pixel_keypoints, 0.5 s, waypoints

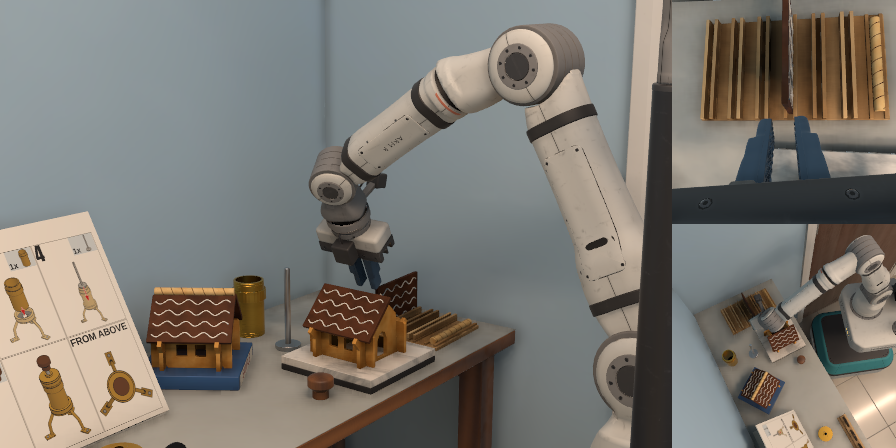R 52 89 1673, 23 72 65, 85 17 -50, 17. Camera 568, -1 -97 -22

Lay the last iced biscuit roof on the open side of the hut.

R518539527530615521548620520
